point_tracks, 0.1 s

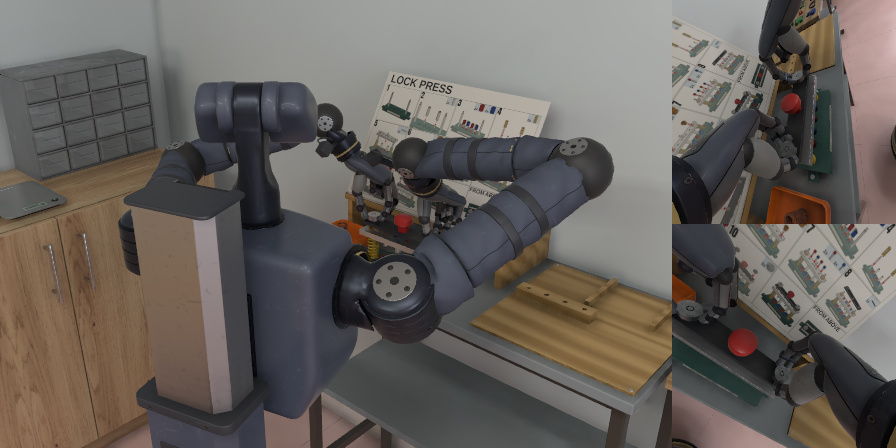R 196 22 1462, 2 91 42, 65 -32 68, 21, tips 13 28 124, 24 64 125, 7 65 125, -9 41 56, -22 42 51. L 81 -23 1565, 2 91 42, -98 -7 19, 20, tips 19 -28 124, 24 -64 126, 6 -63 125, -10 -41 57, -22 -41 52. Base. Camera 1561, -1 -91 -42
0: (435.8, 177.9, 1.412)
1: (427.6, 237.7, 1.448)
2: (439.1, 230.9, 1.476)
3: (0.013, 0.028, 0.124)
4: (0.024, 0.064, 0.125)
5: (0.007, 0.065, 0.125)
6: (-0.009, 0.041, 0.056)
7: (-0.022, 0.042, 0.051)
10: (373.4, 159.3, 1.515)
11: (363.9, 211.7, 1.569)
12: (382.5, 213.0, 1.561)
13: (0.019, -0.028, 0.124)
14: (0.024, -0.064, 0.126)
15: (0.006, -0.063, 0.125)
16: (-0.010, -0.041, 0.057)
17: (-0.022, -0.041, 0.052)
base: (0.000, 0.000, 0.000)

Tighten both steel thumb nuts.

0: (436.4, 178.0, 1.412)
1: (427.2, 237.8, 1.447)
2: (439.4, 230.8, 1.476)
3: (0.012, 0.026, 0.124)
4: (0.024, 0.066, 0.125)
5: (0.007, 0.067, 0.125)
6: (-0.009, 0.041, 0.057)
7: (-0.022, 0.041, 0.052)
10: (373.8, 159.5, 1.514)
11: (364.1, 211.9, 1.568)
12: (383.1, 213.3, 1.560)
13: (0.019, -0.027, 0.124)
14: (0.024, -0.067, 0.126)
15: (0.006, -0.065, 0.125)
16: (-0.010, -0.040, 0.058)
17: (-0.021, -0.041, 0.052)
